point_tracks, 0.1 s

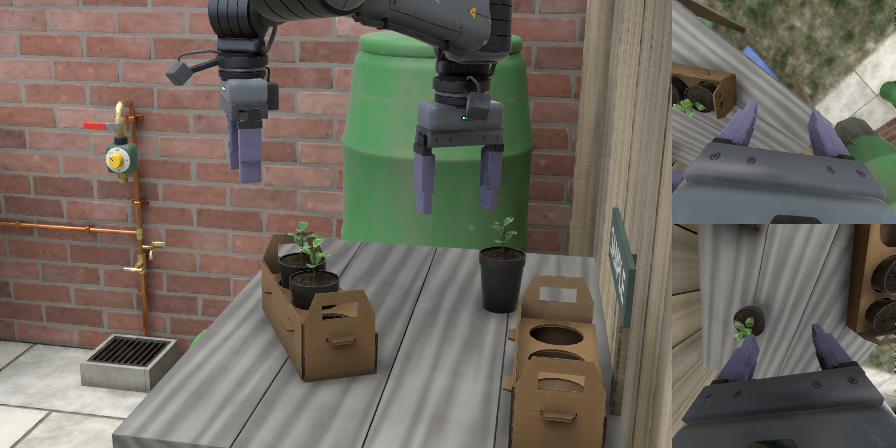R 150 -30 1127, -1 96 28, -96 7 -26, 75. L -125 -78 1237, 0 96 29, -27 -28 92, 72. Base. Camera 439, 0 -96 -28
0: (459.8, 103.2, 1.093)
1: (490.4, 196.7, 1.140)
2: (419.6, 201.6, 1.115)
10: (241.6, 77.6, 1.203)
11: (238.3, 158.6, 1.279)
12: (250.1, 173.2, 1.195)
base: (0.000, 0.000, 0.000)

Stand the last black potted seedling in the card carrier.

0: (490.8, 102.3, 1.099)
1: (520.5, 195.3, 1.145)
2: (450.7, 200.5, 1.120)
